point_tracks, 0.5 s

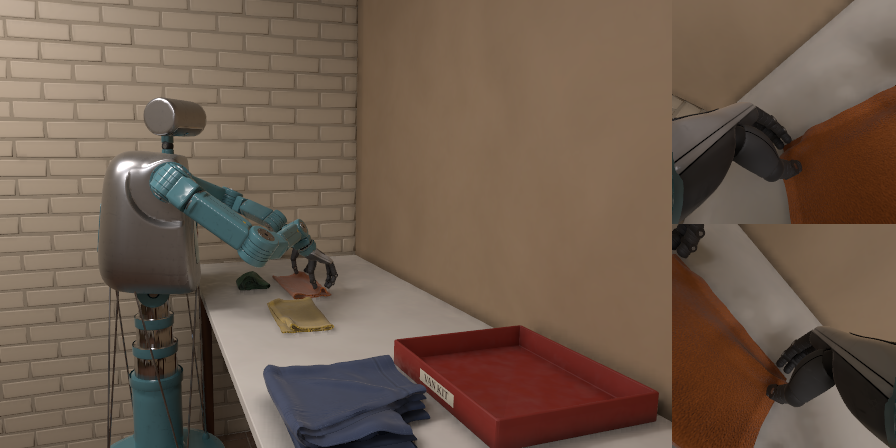R -51 209 1953, 0 99 14, 88 -6 48, 30, tips 15 24 124, 21 69 125, 4 70 125. L -132 177 2179, -1 99 14, -83 7 -55, 30, tips 15 -24 125, 21 -69 125, 4 -70 125. Base. Camera 520, 1 -99 -14
0: (320.3, 249.4, 1.937)
1: (313.7, 284.3, 1.941)
2: (326.6, 282.7, 1.965)
3: (0.015, 0.024, 0.124)
4: (0.021, 0.069, 0.125)
5: (0.004, 0.070, 0.125)
10: (300.7, 238.3, 2.162)
11: (295.1, 269.7, 2.165)
12: (306.3, 268.2, 2.193)
13: (0.015, -0.024, 0.125)
14: (0.021, -0.069, 0.125)
15: (0.004, -0.070, 0.125)
base: (0.000, 0.000, 0.000)

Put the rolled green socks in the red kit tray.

0: (318.7, 234.4, 1.921)
1: (311.8, 269.6, 1.927)
2: (325.3, 268.3, 1.949)
5: (0.004, 0.069, 0.125)
10: (298.8, 224.0, 2.158)
11: (293.1, 255.5, 2.162)
12: (304.6, 254.3, 2.187)
